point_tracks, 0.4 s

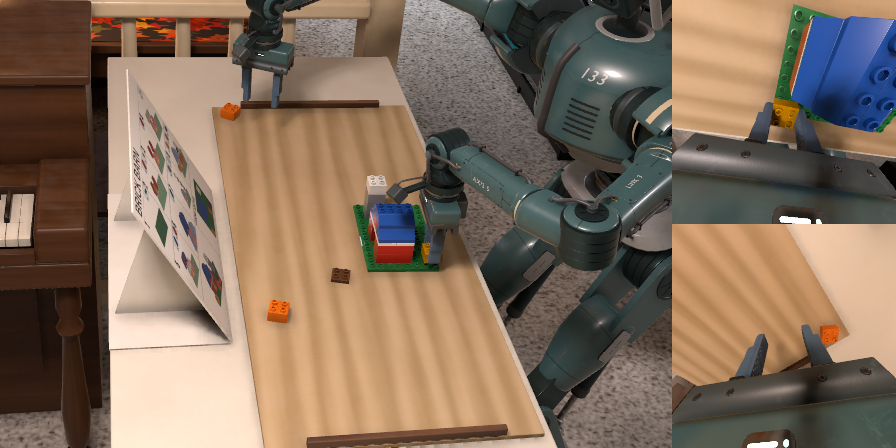R -148 -251 2162, -9 81 59, -96 -23 17, 48. L 168 45 1904, -8 80 59, -12 -60 79, 30. Base. Camera 1189, 9 -80 -59
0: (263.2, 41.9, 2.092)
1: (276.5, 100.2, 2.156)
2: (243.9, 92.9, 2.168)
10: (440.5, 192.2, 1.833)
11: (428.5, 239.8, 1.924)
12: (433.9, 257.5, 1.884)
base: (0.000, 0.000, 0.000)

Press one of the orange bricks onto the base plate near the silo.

0: (232.7, 37.4, 2.161)
1: (245.5, 94.8, 2.222)
2: (215.6, 86.0, 2.240)
10: (440.6, 192.6, 1.833)
11: (430.0, 245.3, 1.912)
12: (432.1, 252.4, 1.896)
